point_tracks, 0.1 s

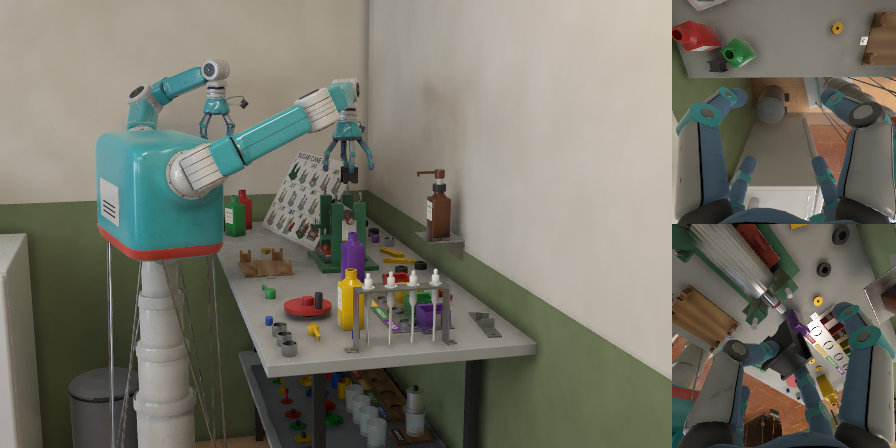R 36 -161 2439, 4 100 5, 29 3 -96, 24, tips 0 -16 122, 66 0 123, 0 22 129, -66 0 123. L -377 -274 2752, -1 98 21, 85 12 -52, 94, tips 0 54 123, 54 0 123, 0 -54 123, -54 0 123. Base. Camera 646, 0 -98 -21
0: (345.9, 123.1, 2.434)
1: (345.3, 166.1, 2.460)
2: (350.0, 165.6, 2.418)
3: (0.000, -0.016, 0.122)
4: (0.066, 0.000, 0.123)
5: (0.000, 0.022, 0.129)
6: (-0.066, 0.000, 0.123)
10: (215.4, 98.8, 2.727)
11: (230.3, 138.0, 2.723)
12: (202.4, 135.6, 2.782)
13: (0.000, 0.054, 0.123)
14: (0.054, 0.000, 0.123)
15: (0.000, -0.054, 0.123)
16: (-0.054, 0.000, 0.123)
base: (0.000, 0.000, 0.000)

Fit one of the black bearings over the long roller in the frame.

0: (346.3, 133.8, 2.462)
1: (347.0, 176.1, 2.482)
2: (349.3, 176.0, 2.454)
3: (0.000, -0.005, 0.117)
5: (0.000, 0.002, 0.122)
10: (215.4, 98.7, 2.727)
11: (230.2, 137.9, 2.722)
12: (202.4, 135.6, 2.781)
